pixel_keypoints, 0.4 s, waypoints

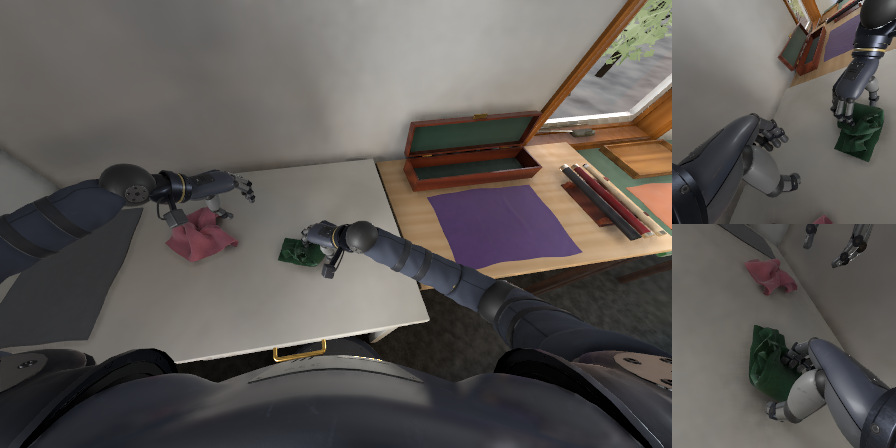R -55 80 681, -10 49 87, -82 -53 21, 64, tips 15 7 124, 21 86 126, 4 87 125, -13 87 122, -27 89 109. L -250 -46 579, 12 43 90, -69 68 -23, 50, tips 15 -14 124, 21 -79 125, 4 -79 125, -12 -79 122, -28 -82 109. Base. Head 0 57. Camera 1437, 0 -55 -84

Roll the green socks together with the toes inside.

R481510506490547506472528503t500507500i500495500m500493500r500493500l500492500 L375430502393484503413460500t500500500i499500500m500500500r500500500l500500500 B500500500
